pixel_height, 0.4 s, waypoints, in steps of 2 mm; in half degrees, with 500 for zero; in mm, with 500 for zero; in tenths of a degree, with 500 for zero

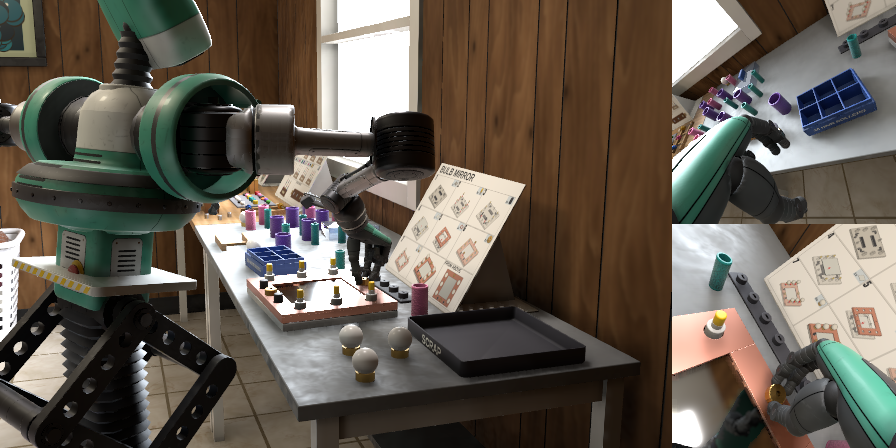R 59 410 1526, -1 100 -1, 63 1 78, 15, tips 17 30 124, 25 62 126, 6 59 124, -10 43 56, -22 42 51. L -340 307 1781, 1 100 0, -80 1 -60, 61, tips 15 -9 125, 24 -85 125, 6 -84 125, -10 -41 66, -21 -39 60. Base. Camera 1222, 0 19 98, 100 1 0

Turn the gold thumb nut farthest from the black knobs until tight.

R365277406499599498485t500519494i497488496m500495498r500500500l500500500 L198210458500500500501t500500500i500499500m500499500r500500500l500500500 B500500500
